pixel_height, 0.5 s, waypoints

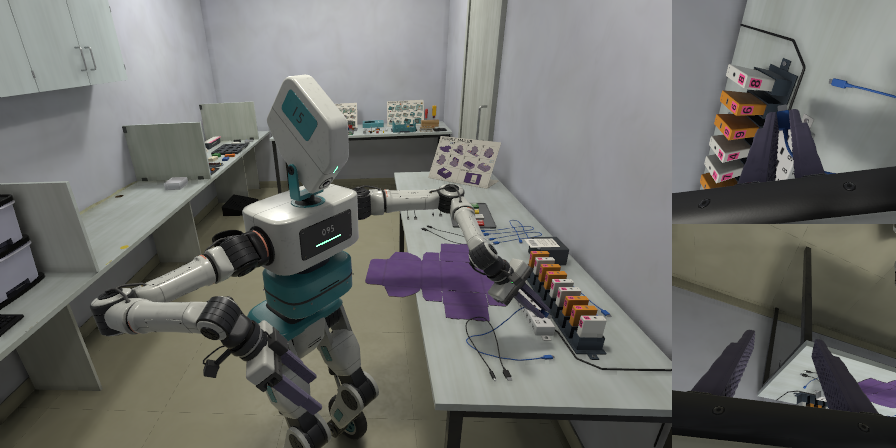R -86 637 601, 57 82 10, -18 0 98, 70. L 561 734 956, 70 71 -6, -66 62 -42, 15. Base. Camera 860, -2 40 91, 100 6 0

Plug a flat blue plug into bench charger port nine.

R310390222 L543294167567567496485 B500500500
